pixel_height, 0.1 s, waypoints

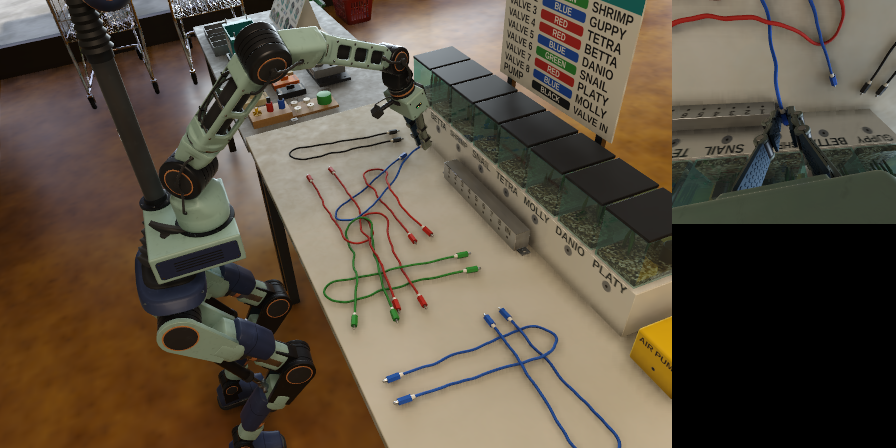R 152 796 1301, 28 94 20, -57 0 82, 13. Base. Camera 929, -7 63 77, 99 10 0

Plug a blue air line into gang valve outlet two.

R432174066499529501487 B500500500
